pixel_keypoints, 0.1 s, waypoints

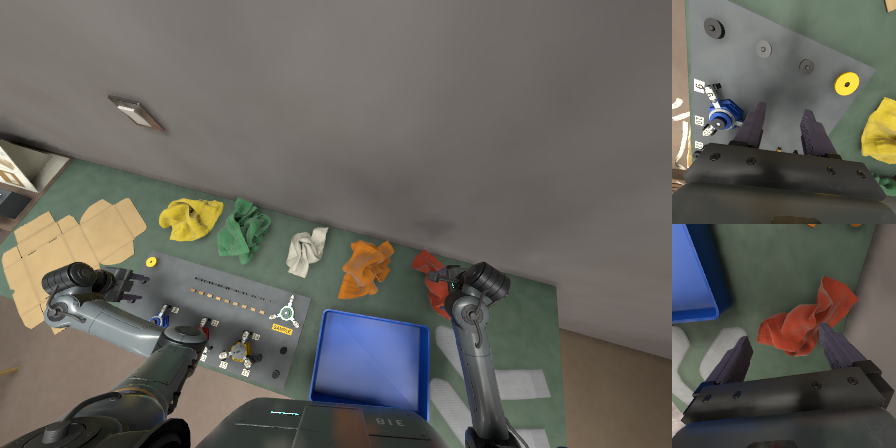R 339 205 699, 0 36 93, 7 -93 36, 94. L -661 214 752, 0 36 93, 11 -93 36, 50. Base. Camera 869, 0 -36 -93

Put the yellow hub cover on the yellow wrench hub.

R627590501609626501605569501 L271541549307540542299569543 B500500500
